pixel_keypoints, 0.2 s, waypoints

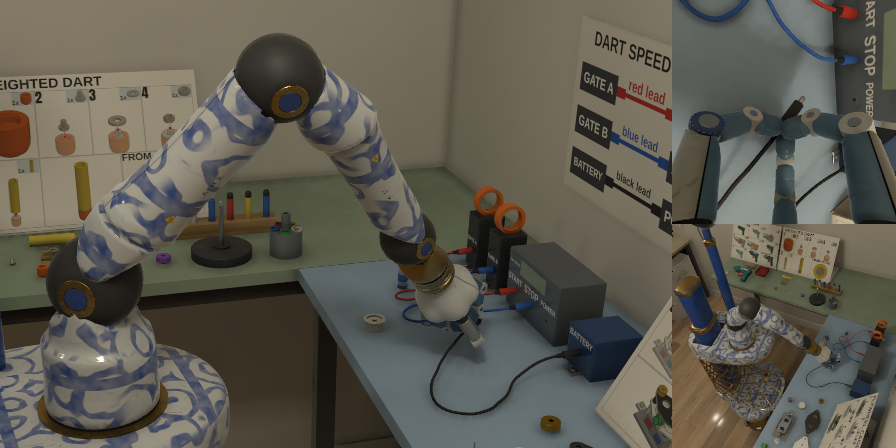R 200 154 1482, 42 54 72, 90 -14 -42, 1, tips 0 -10 132, 6 3 129, -7 6 132. Base. Camera 722, 3 -93 -37

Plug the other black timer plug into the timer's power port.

R611587517648649506657649504t500507495i494497495m510493492 B500500500
